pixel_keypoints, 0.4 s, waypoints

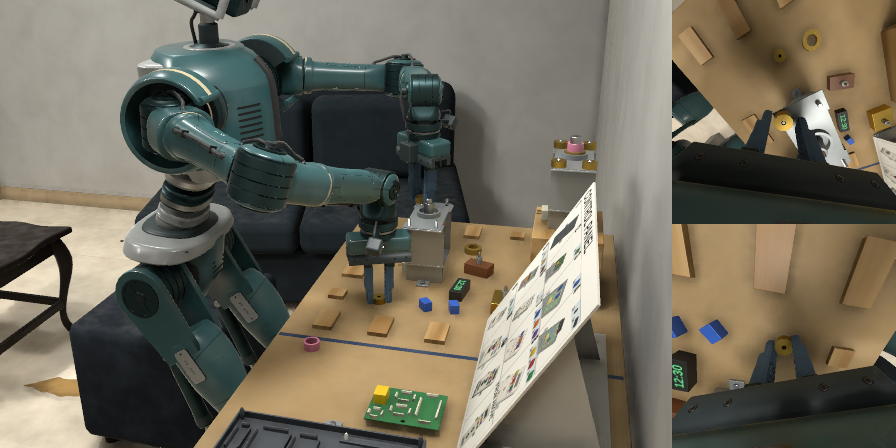R 78 130 1400, 3 93 37, -99 7 -8, 22. L 169 -56 1516, 2 93 37, 52 31 -79, 34. Base. Camera 649, -3 -93 -37

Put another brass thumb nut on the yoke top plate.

R541514500547605500536605501 L586367500598455513571455487 B500500500
